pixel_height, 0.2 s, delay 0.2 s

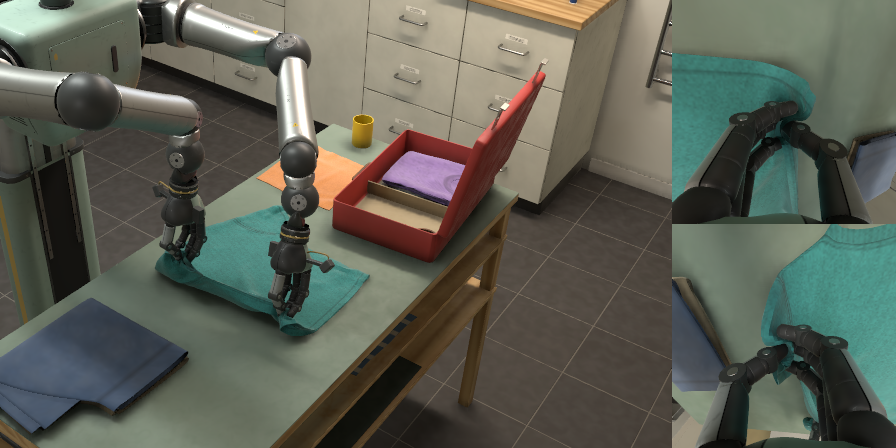R -282 1099 1424, -8 99 -12, 64 14 75, 0, tips 0 -4 142, 23 2 143, 0 13 148, -23 2 144. L -57 1147 1314, -12 92 -37, -54 -37 -75, 0, tips 0 5 144, 23 5 143, 0 -12 149, -23 1 144. Base. Camera 1190, 3 58 82, 100 -5 0

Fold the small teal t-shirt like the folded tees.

R169260092500500500501t500507496i500500500m500489496r500500500 L273316045500500500500t500487493i500501500m500514495r500502499 B500530500
